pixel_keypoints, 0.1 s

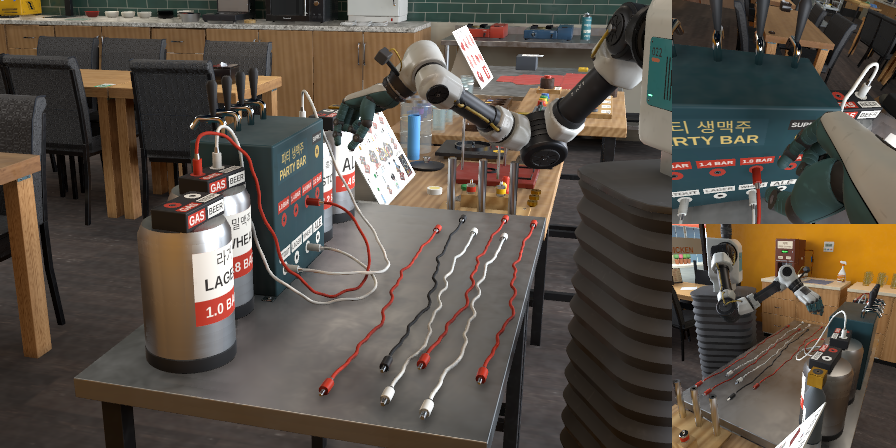R 19 -166 1726, -37 93 4, -70 -30 65, 11, tips 15 28 124, 15 65 125, 7 43 74, -10 40 66, -21 39 59. Base. Camera 630, 0 -95 -30

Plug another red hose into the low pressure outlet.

R532291497516378496503371498t500500500i500500500m500500500r500500499l500500500 B479535556
